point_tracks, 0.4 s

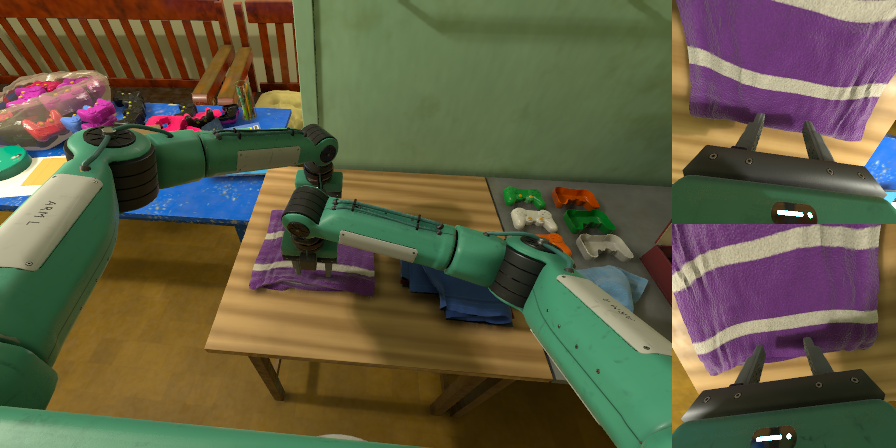R -52 104 722, 0 60 80, 100 6 -5, 57. L -40 -33 840, 0 66 75, -100 -6 5, 57. Base. Head 5 49. Camera 1438, 0 -66 -75
0: (308.7, 239.2, 0.626)
1: (295.8, 267.6, 0.724)
2: (329.2, 269.9, 0.720)
10: (318.0, 175.6, 0.749)
11: (305.4, 209.6, 0.841)
12: (334.2, 211.2, 0.838)
base: (0.000, 0.000, 0.000)
head: (0.081, 0.850)

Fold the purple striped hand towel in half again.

0: (305.9, 244.4, 0.639)
1: (293.5, 271.6, 0.737)
2: (326.3, 273.8, 0.733)
10: (318.7, 180.9, 0.762)
11: (306.2, 213.9, 0.854)
12: (334.6, 215.4, 0.851)
